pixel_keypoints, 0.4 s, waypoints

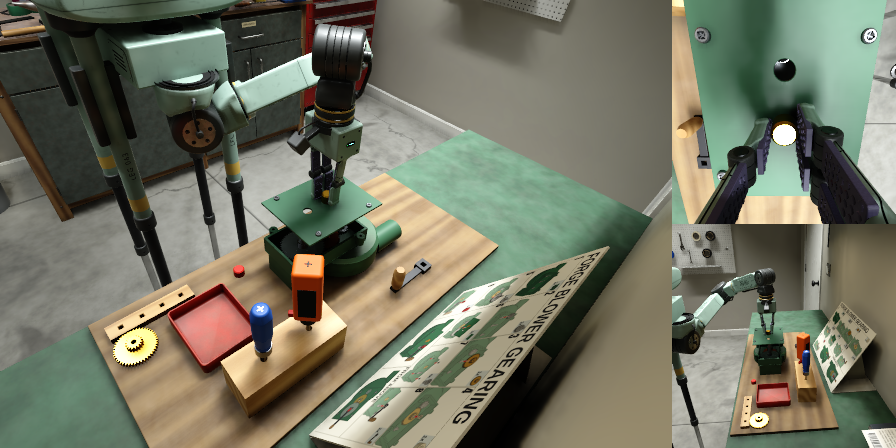R -15 -60 698, -8 74 67, -67 -54 51, 21. Camera 623, 8 -73 -68

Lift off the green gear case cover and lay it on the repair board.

R537331661531414651525407634
